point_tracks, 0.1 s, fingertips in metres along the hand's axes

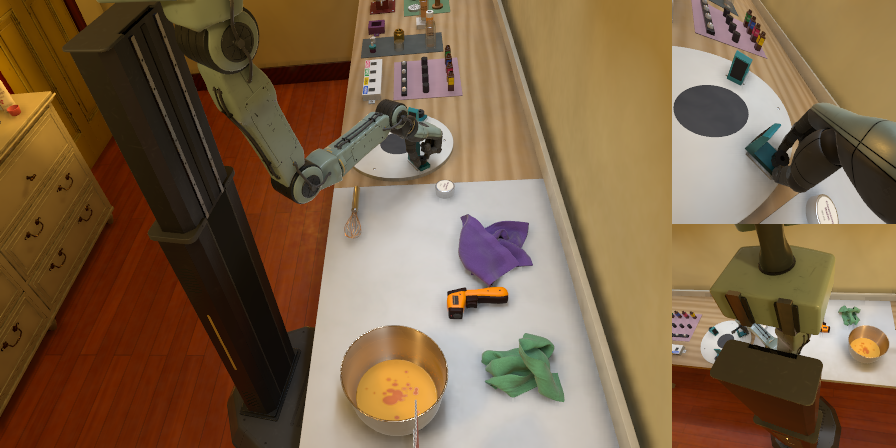R 264 -202 1646, 14 70 70, 79 -50 35, 12, tips 16 35 149, 23 78 150, 8 54 84, -14 50 75. Base. Camera 1074, -14 -70 -70
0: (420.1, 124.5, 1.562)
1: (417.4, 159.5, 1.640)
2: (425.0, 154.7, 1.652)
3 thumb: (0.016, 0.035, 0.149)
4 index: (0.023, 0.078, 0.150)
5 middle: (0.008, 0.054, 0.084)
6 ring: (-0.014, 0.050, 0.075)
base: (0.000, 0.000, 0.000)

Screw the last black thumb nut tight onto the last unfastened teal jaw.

0: (419.9, 124.5, 1.562)
1: (418.5, 158.5, 1.642)
2: (423.3, 155.5, 1.650)
3 thumb: (0.023, 0.040, 0.147)
4 index: (0.021, 0.073, 0.149)
6 ring: (-0.014, 0.050, 0.074)
